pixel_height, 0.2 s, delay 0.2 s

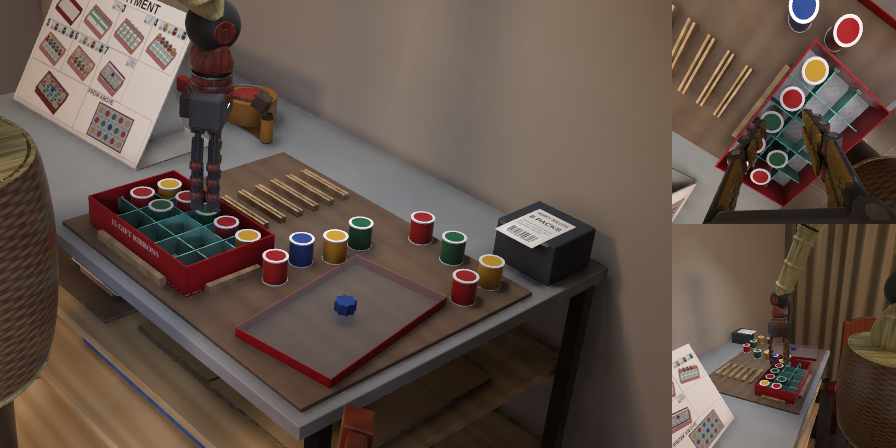R -150 809 1548, -1 100 1, -11 1 -99, 53. Base. Camera 913, 3 49 87, 100 -7 0

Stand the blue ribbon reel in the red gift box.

R267203100499508499500 B500500500
